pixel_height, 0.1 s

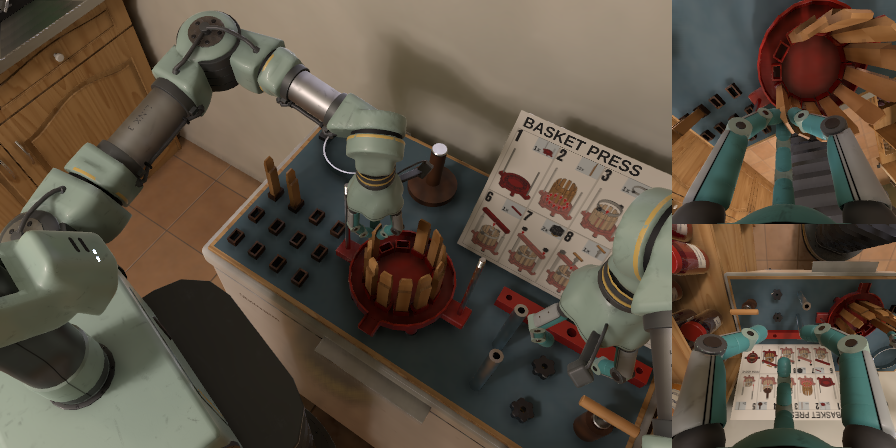R 269 628 219, 0 100 0, -43 0 91, 44, tips 0 -30 146, 26 15 146, -26 15 147. L 46 807 486, 2 100 -3, 82 -3 -57, 5, tips 0 13 148, 8 -5 147, -7 -5 147. Base. Camera 990, -2 85 52, 100 3 0

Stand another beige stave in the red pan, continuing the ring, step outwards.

R573339363t500501499i500501500m500500499 L373229177501500501495t500489495i497509496m505511495 B500500500
